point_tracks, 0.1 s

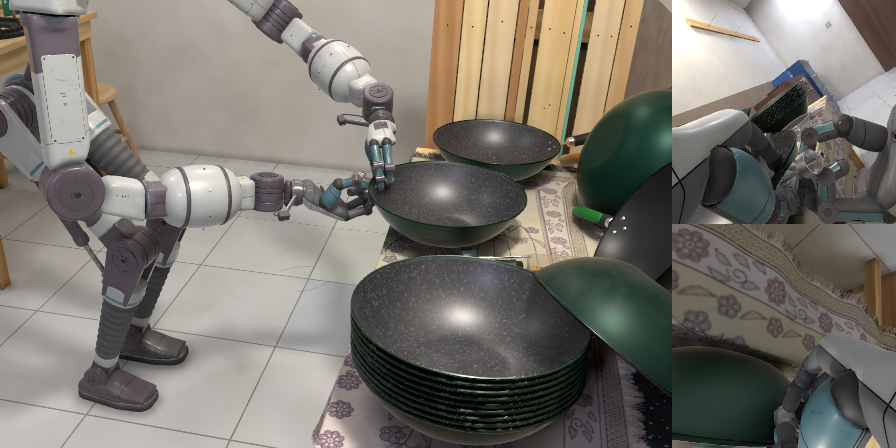R 86 -86 1723, 87 -40 -28, 47 55 69, 5, tips 24 40 133, 26 76 135, 9 54 92. L 109 -96 1752, 7 100 -5, -6 6 100, 5, tips 27 -55 151, 28 -95 155, 6 -64 150. Base. Camera 1347, 2 -89 -46
0: (327.3, 207.6, 1.757)
1: (368.8, 184.0, 1.715)
2: (373.4, 190.1, 1.732)
3: (0.024, 0.040, 0.133)
4: (0.026, 0.076, 0.135)
5: (0.009, 0.054, 0.092)
10: (376.6, 134.0, 1.758)
11: (379.6, 183.7, 1.764)
12: (380.8, 182.6, 1.740)
13: (0.027, -0.055, 0.151)
14: (0.028, -0.095, 0.155)
15: (0.006, -0.064, 0.150)
base: (0.000, 0.000, 0.000)

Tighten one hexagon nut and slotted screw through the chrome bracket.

0: (328.5, 207.0, 1.755)
1: (370.1, 183.3, 1.713)
2: (374.7, 189.5, 1.730)
3: (0.024, 0.039, 0.133)
5: (0.009, 0.054, 0.093)
10: (376.7, 134.1, 1.758)
11: (379.7, 183.7, 1.762)
12: (380.7, 182.8, 1.742)
13: (0.023, -0.059, 0.149)
14: (0.029, -0.094, 0.155)
15: (0.006, -0.062, 0.149)
